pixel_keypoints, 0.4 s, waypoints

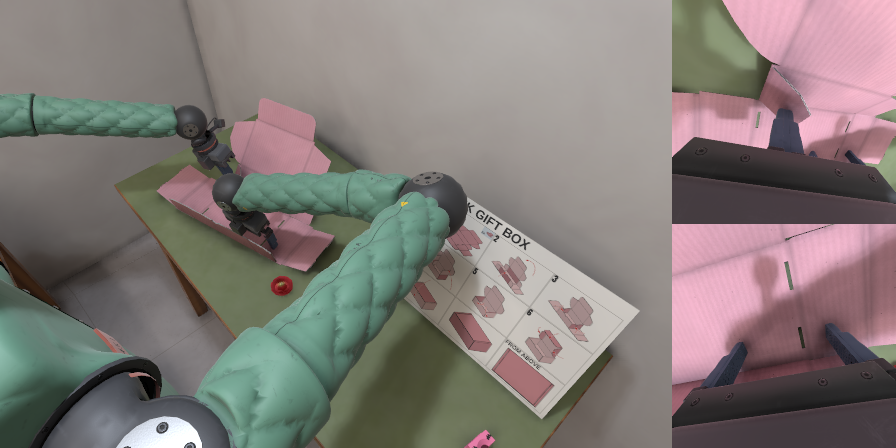R -218 31 1221, 13 51 85, 84 41 -37, 110. L -307 -137 1305, 35 61 71, 80 21 -57, 0. Base. Camera 959, -2 -65 -76

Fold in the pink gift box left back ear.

R408485506402504507441534505 L387393518408439518404436517 B500500500
